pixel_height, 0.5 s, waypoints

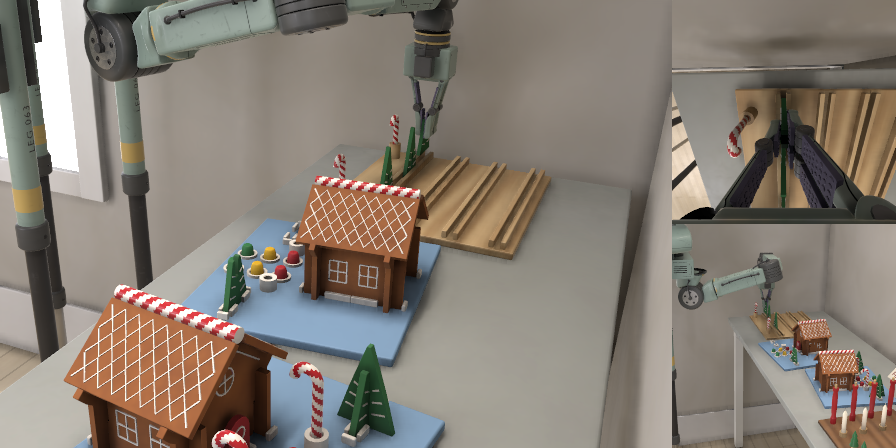R 178 392 1350, 0 100 0, 92 0 -40, 7. Base. Camera 474, 1 40 91, 100 -3 0

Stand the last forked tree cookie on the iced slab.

R416085165501498500501 B500500500
